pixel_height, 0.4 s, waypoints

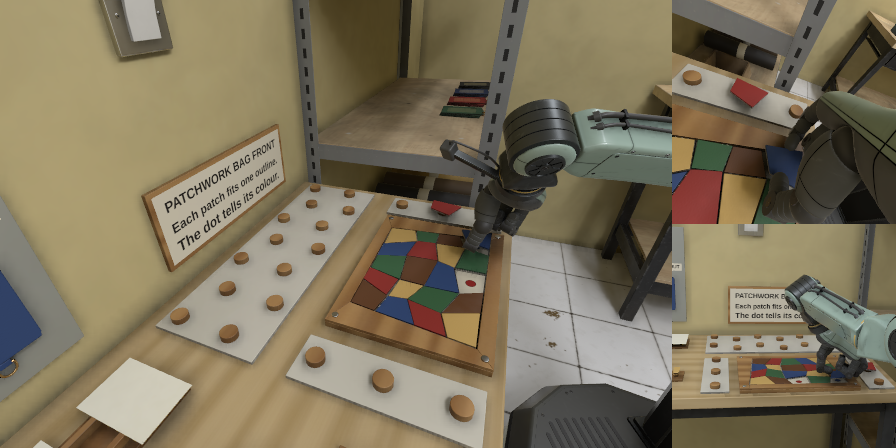R 237 375 530, -22 97 6, 60 8 80, 20, tips 23 29 129, 24 82 131, 8 54 75, -13 52 67. Base. Camera 384, -2 53 85, 100 4 0

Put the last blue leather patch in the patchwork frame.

R475242004503497496485t500507497i501493497m500500500r500500500 B500500500
